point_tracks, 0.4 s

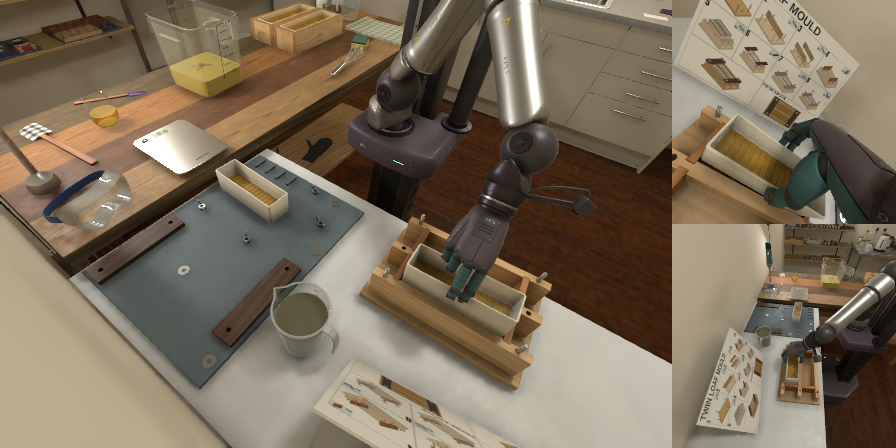R 228 99 572, -5 66 75, -56 60 -57, 59, tips 15 8 125, 24 81 125, 6 82 126, -10 43 56, -22 42 51. Base. Camera 625, 5 -65 -76
0: (491.8, 236.0, 0.483)
1: (470.8, 264.0, 0.595)
2: (456.0, 295.1, 0.550)
3: (0.015, 0.008, 0.125)
4: (0.024, 0.081, 0.125)
5: (0.006, 0.082, 0.126)
6: (-0.010, 0.043, 0.056)
7: (-0.022, 0.042, 0.051)
base: (0.000, 0.000, 0.000)

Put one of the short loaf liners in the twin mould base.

0: (484.7, 245.9, 0.502)
1: (464.3, 273.9, 0.610)
2: (452.4, 298.8, 0.573)
3: (0.016, 0.019, 0.124)
4: (0.025, 0.077, 0.125)
5: (0.006, 0.077, 0.125)
